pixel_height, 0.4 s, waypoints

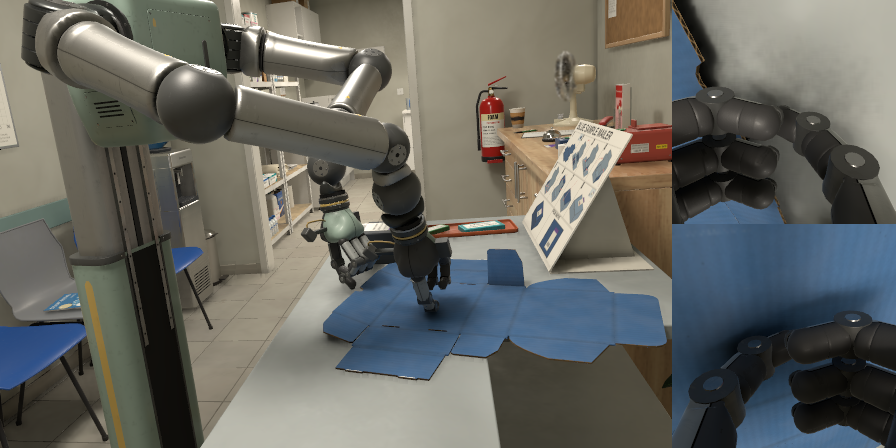R 133 375 948, 23 93 27, 34 -34 88, 0, tips 0 1 144, 23 11 109, 0 11 108, -23 11 108. L -8 368 1092, 11 99 -10, -65 15 74, 0, tips 0 -1 145, 23 -11 108, 0 -11 108, -23 -11 108. Base. Camera 393, -2 22 97, 99 10 0

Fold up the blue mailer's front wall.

R430306011499500501506t500487505i500500500m500501501r500500501 L351279025t500500500i500500501m500500500r500500501 B500500500
